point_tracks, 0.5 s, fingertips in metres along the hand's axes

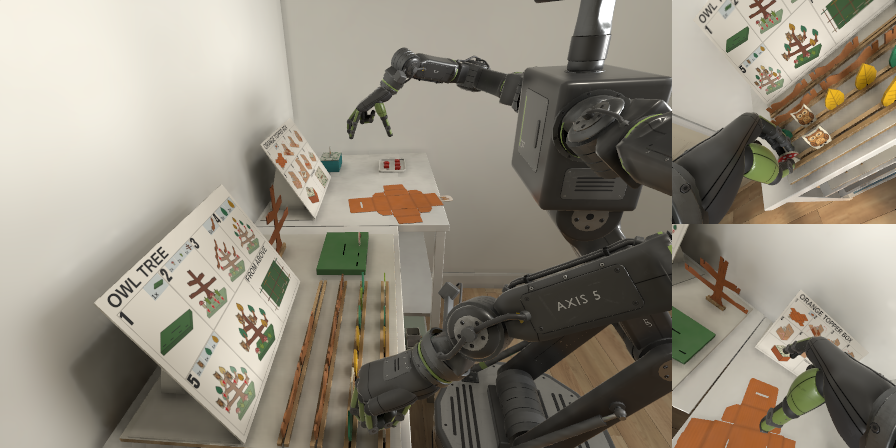R 106 -277 1175, 7 89 45, -99 1 13, 96, tips 15 -12 123, 24 105 124, 6 106 125, -10 40 66, -21 39 60. L 69 282 557, 2 89 45, 99 4 -12, 7, tips 15 -35 124, 24 -56 126, 6 -58 125, -10 -40 66, -21 -39 60. Base. Camera 554, -7 -89 -44
0: (368.4, 92.0, 1.122)
1: (388.5, 132.1, 1.167)
2: (350.6, 133.6, 1.183)
3 thumb: (0.015, -0.012, 0.123)
4 index: (0.024, 0.105, 0.124)
5 middle: (0.006, 0.106, 0.125)
6 ring: (-0.010, 0.040, 0.066)
7 little: (-0.021, 0.039, 0.060)
10: (386.0, 356.0, 0.502)
11: (391.9, 417.4, 0.555)
12: (372.9, 415.4, 0.558)
13 thumb: (0.015, -0.035, 0.124)
14 index: (0.024, -0.056, 0.126)
15 middle: (0.006, -0.058, 0.125)
16 ring: (-0.010, -0.040, 0.066)
17 little: (-0.021, -0.039, 0.060)
base: (0.000, 0.000, 0.000)

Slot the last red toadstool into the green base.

0: (368.3, 92.1, 1.122)
1: (388.4, 132.1, 1.167)
2: (350.6, 133.6, 1.182)
4 index: (0.024, 0.106, 0.124)
5 middle: (0.005, 0.106, 0.125)
6 ring: (-0.010, 0.040, 0.067)
10: (386.1, 356.0, 0.502)
11: (389.3, 417.1, 0.556)
12: (375.5, 415.7, 0.558)
13 thumb: (0.015, -0.040, 0.124)
14 index: (0.024, -0.048, 0.124)
15 middle: (0.006, -0.053, 0.124)
